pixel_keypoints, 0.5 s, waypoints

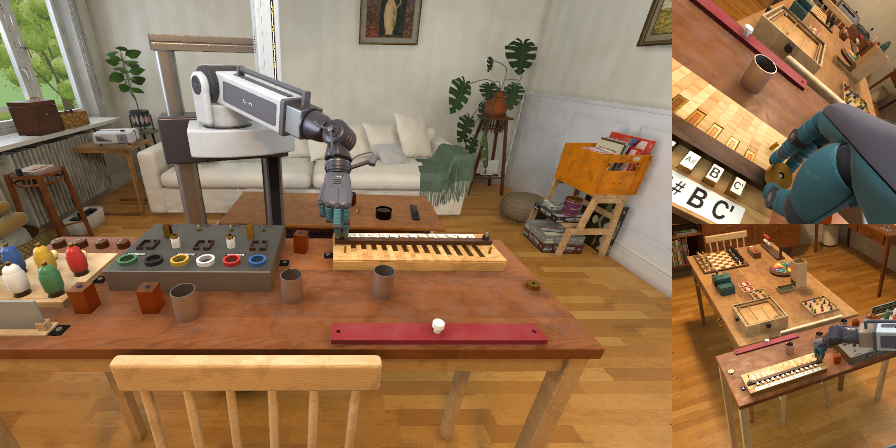R 15 13 794, -1 90 44, -6 44 -90, 18, tips 16 31 121, 25 63 123, 6 66 122, -8 28 65, -17 31 57. Base. Camera 426, 2 -90 -44

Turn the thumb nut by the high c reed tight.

R506437498509506481501508514t502522491i497487497m500487495r500501498l500500501 B500500500
